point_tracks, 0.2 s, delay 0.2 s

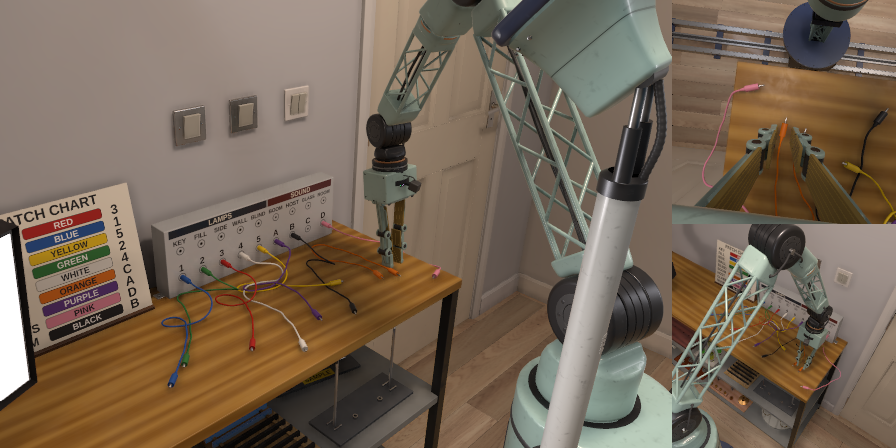R 149 84 1699, 6 94 33, -72 27 -64, 26. Camera 849, 4 -90 -43
0: (390.2, 211.7, 1.659)
1: (397.2, 252.2, 1.713)
2: (385.6, 257.4, 1.684)

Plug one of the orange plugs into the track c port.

0: (389.6, 221.2, 1.670)
1: (396.2, 261.0, 1.725)
2: (384.8, 266.4, 1.696)
